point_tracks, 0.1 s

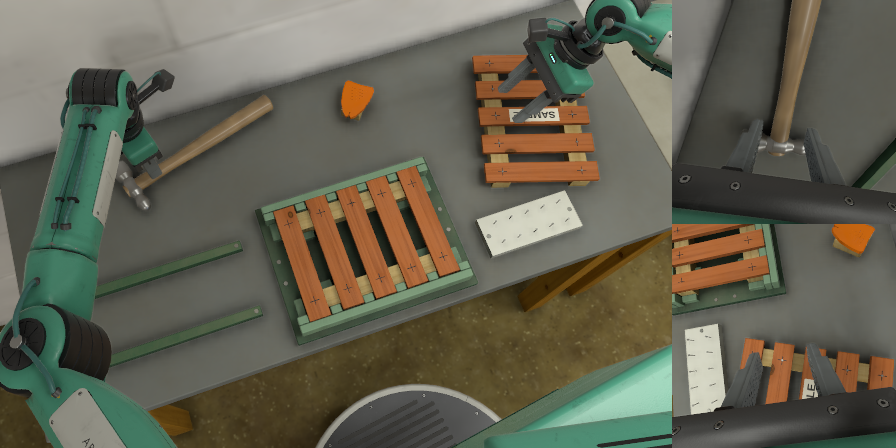R 289 -199 1039, -47 44 76, -32 -89 32, 48. L -324 -109 1092, 1 35 94, 60 75 -28, 45. Base. Camera 1060, 0 -34 -94
0: (568.8, 52.2, 0.947)
1: (522.1, 117.8, 1.028)
2: (504.8, 82.9, 1.050)
10: (122.5, 124.4, 0.980)
11: (154.9, 172.8, 1.083)
12: (135.2, 145.4, 1.101)
base: (0.000, 0.000, 0.000)

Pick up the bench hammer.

0: (568.8, 52.2, 0.947)
1: (522.0, 117.8, 1.028)
2: (504.8, 82.9, 1.050)
10: (125.7, 126.7, 0.989)
11: (156.7, 174.6, 1.092)
12: (137.4, 147.2, 1.110)
